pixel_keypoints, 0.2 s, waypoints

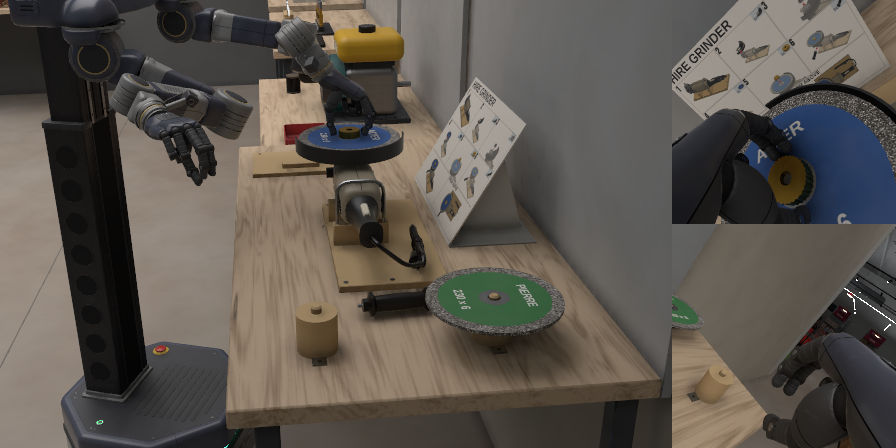R -239 -89 1459, 39 92 -8, 51 -28 -81, 26, tips 15 26 124, 24 68 125, 7 68 125, -10 40 66, -21 39 59. L 30 -214 1851, 2 92 40, -100 5 -8, 55, tips 15 -12 124, 24 -82 125, 6 -81 125, -10 -40 66, -21 -39 59. Base. Camera 738, -2 -92 -39

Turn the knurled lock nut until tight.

R341332501362428499371418502t500500499m500499500r500500500l501500499 L511278501495359501530355501t500500500i500500500m500500500r500500500l500500500 B500500500
